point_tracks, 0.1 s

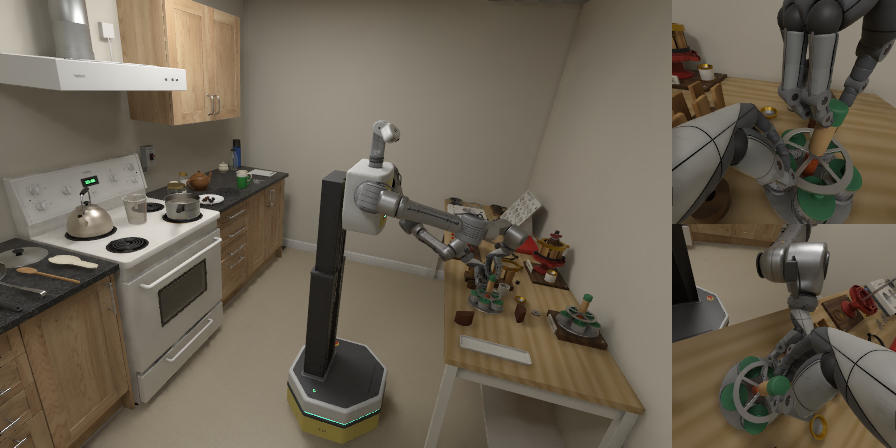R 729 241 1662, -4 99 11, -22 -12 97, 26, tips 14 26 134, 26 67 135, 7 69 136, -11 44 65. L 720 308 1737, -4 95 -32, -100 -7 -6, 0, tips 19 -44 118, 20 -56 121, 7 -49 68, -11 -47 60. Base. Camera 1772, 9 -92 -37
0: (494.0, 249.4, 1.648)
1: (495.0, 276.1, 1.640)
2: (488.7, 273.6, 1.684)
3: (0.014, 0.026, 0.134)
4: (0.026, 0.067, 0.135)
5: (0.007, 0.069, 0.136)
6: (-0.011, 0.044, 0.065)
10: (480.9, 262.1, 1.776)
11: (481.1, 286.2, 1.737)
12: (485.1, 286.4, 1.738)
13: (0.019, -0.044, 0.118)
14: (0.020, -0.056, 0.121)
15: (0.007, -0.049, 0.068)
16: (-0.011, -0.047, 0.060)
base: (0.000, 0.000, 0.000)

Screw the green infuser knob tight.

0: (498.1, 250.3, 1.646)
1: (493.0, 276.1, 1.646)
2: (491.8, 274.6, 1.676)
3: (0.016, 0.044, 0.130)
4: (0.025, 0.058, 0.132)
5: (0.006, 0.059, 0.132)
6: (-0.011, 0.045, 0.062)
10: (480.3, 263.7, 1.781)
11: (480.4, 287.8, 1.743)
12: (484.4, 288.0, 1.744)
13: (0.018, -0.046, 0.119)
14: (0.021, -0.052, 0.120)
15: (0.007, -0.048, 0.068)
16: (-0.011, -0.046, 0.060)
